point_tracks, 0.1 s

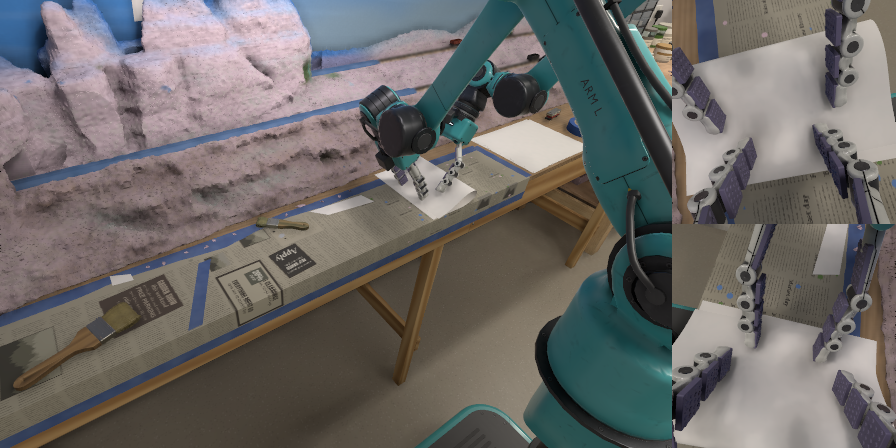R 214 -113 990, -48 83 28, -57 -54 62, 99. L 182 -93 978, 38 50 78, 56 54 -63, 60. Camera 558, 4 -78 -63
0: (450.7, 132.0, 0.956)
1: (441.1, 188.3, 0.953)
2: (406.5, 165.3, 1.027)
10: (398.0, 152.4, 0.885)
11: (422.6, 192.7, 0.953)
12: (400.0, 176.4, 1.003)

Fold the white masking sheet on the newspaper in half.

0: (462.1, 120.2, 0.956)
1: (454.2, 177.0, 0.959)
2: (418.8, 155.0, 1.033)
10: (398.1, 152.9, 0.886)
11: (422.7, 193.2, 0.954)
12: (400.0, 177.0, 1.004)
